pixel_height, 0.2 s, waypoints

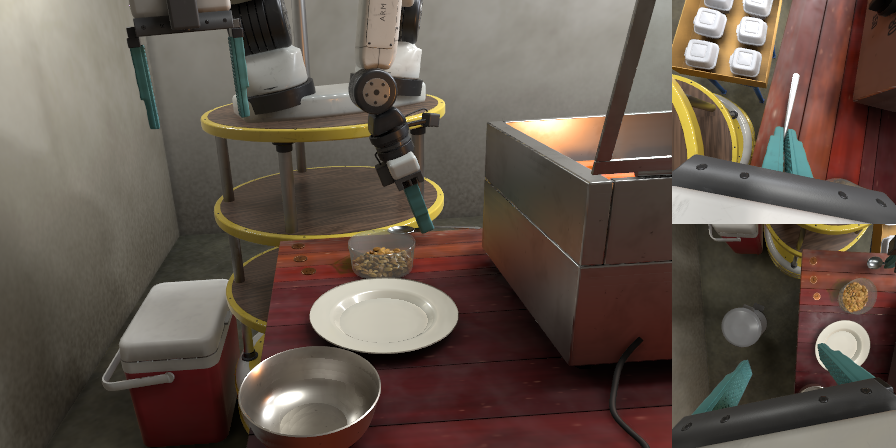R -179 100 694, 2 100 3, 96 -3 30, 100. L 143 361 937, 34 94 2, 4 0 -100, 5. Camera 392, -2 35 94, 100 6 0

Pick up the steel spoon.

R204115287506514496470 L424210059501495499495
